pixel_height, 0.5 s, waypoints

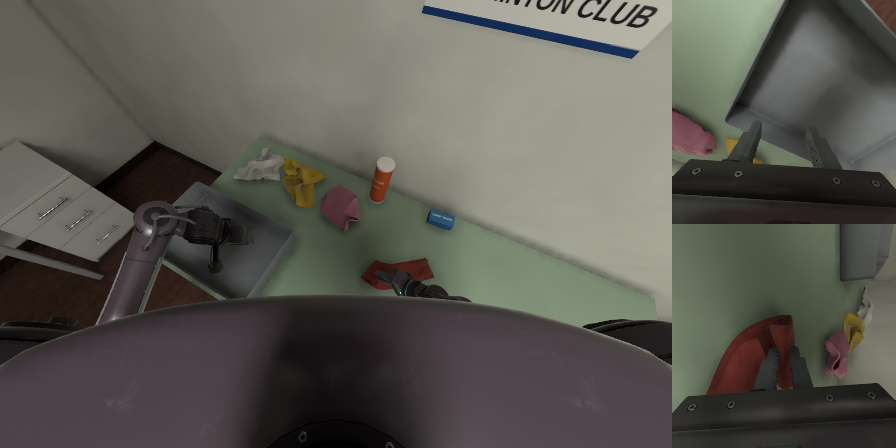R 159 806 215, -60 62 50, -48 -78 40, 14. L -297 642 280, 0 97 26, -100 0 0, 55. Base. Head 0 62. Camera 853, 0 88 47, 100 0 0

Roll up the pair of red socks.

R384276076477500473514 L240240211500500500500 B500500500
